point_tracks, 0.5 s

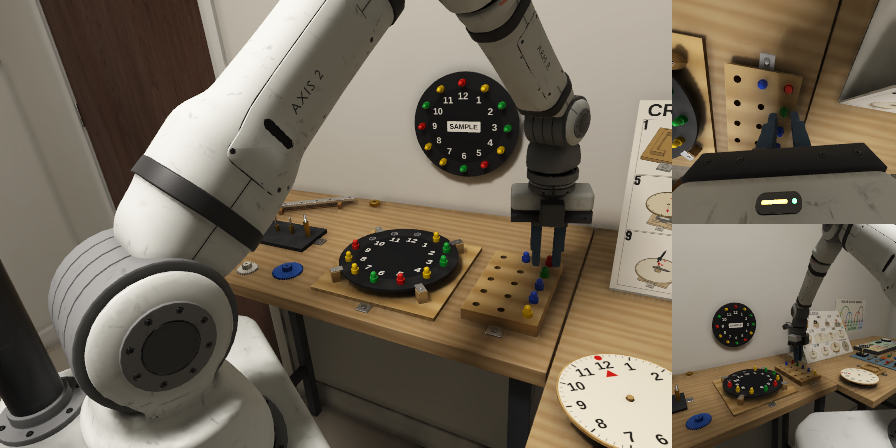R 337 54 760, 13 89 43, 94 3 -33, 19. Base. Camera 475, -13 -89 -43
0: (550.2, 187.3, 0.708)
1: (532.0, 256.0, 0.766)
2: (558.2, 257.1, 0.753)
base: (0.000, 0.000, 0.000)

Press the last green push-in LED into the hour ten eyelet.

0: (549.7, 196.1, 0.715)
1: (537.9, 263.8, 0.770)
2: (551.4, 264.5, 0.763)
